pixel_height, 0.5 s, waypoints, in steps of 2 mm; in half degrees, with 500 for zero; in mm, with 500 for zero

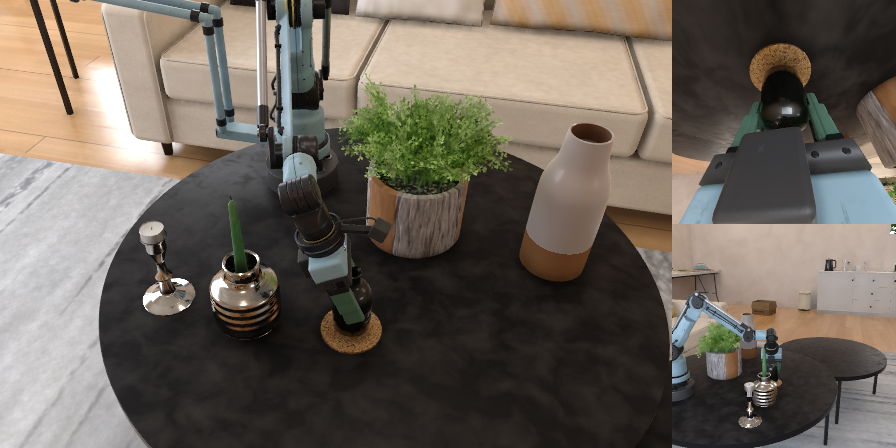R 26 664 626, 34 94 0, -1 0 100, 61. Camera 1159, 0 63 77, 100 0 0

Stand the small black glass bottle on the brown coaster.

R351302242499500501525
